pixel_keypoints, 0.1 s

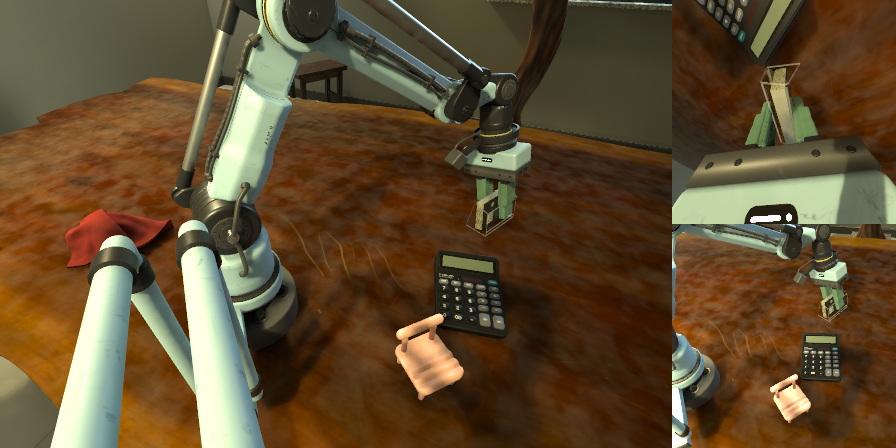R 302 -31 608, 25 83 49, -58 -28 76, 28. Camera 476, 0 -76 -65

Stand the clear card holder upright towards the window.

R669393552674478572664475534
